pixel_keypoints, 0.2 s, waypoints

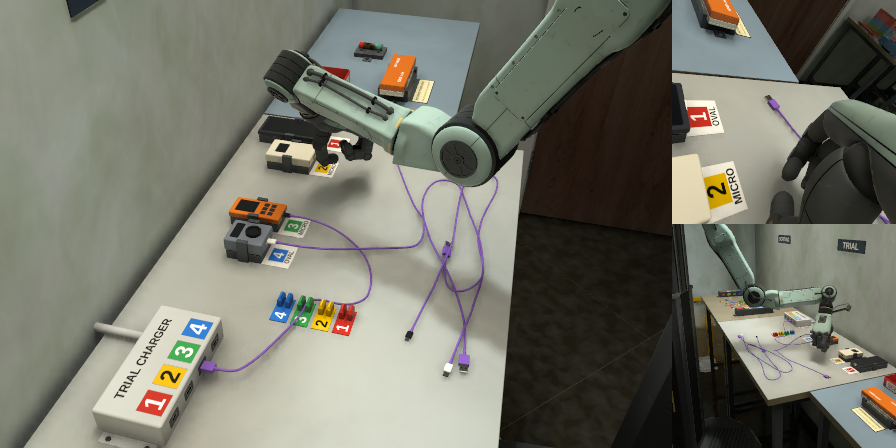R 11 -123 1321, -5 74 67, 88 -28 38, 5, tips 22 39 129, 24 74 131, 8 52 89, -13 48 80. Base. Camera 1620, 1 -78 -62

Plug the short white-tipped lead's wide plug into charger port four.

R508330500500408501509405499t500500500i500500500m500500500r500500500 B500500500
